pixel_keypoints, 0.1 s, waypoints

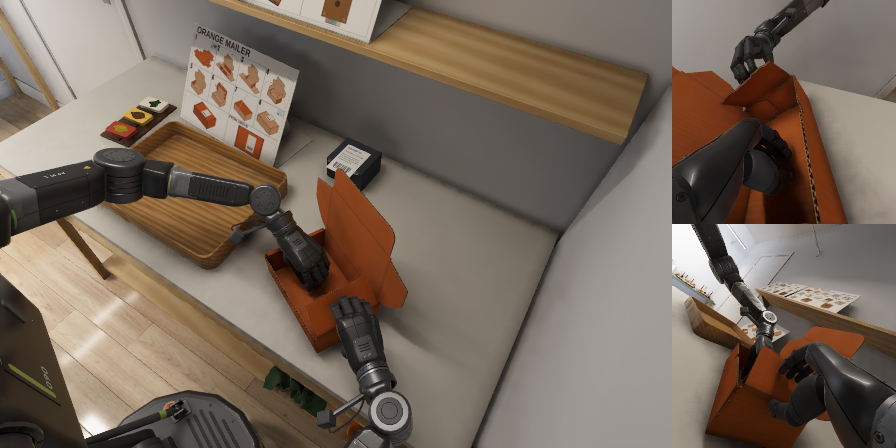R 8 196 853, -23 -11 97, -21 -96 -16, 41, tips 15 19 124, 21 75 126, 4 75 125, -13 75 122, -28 77 109. L -71 139 1005, 14 72 68, -68 -43 60, 13, tips 15 -33 124, 21 -61 126, 4 -62 125, -13 -62 121, -28 -64 109. Base. Camera 894, 1 -62 -78

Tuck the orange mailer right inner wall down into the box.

R519676502506661501501623502t500500500i500501500m500500500r500500500l500500500 L460538510463582511475596506t496510502i500500500m500501499r500499500l500499500 B500500500
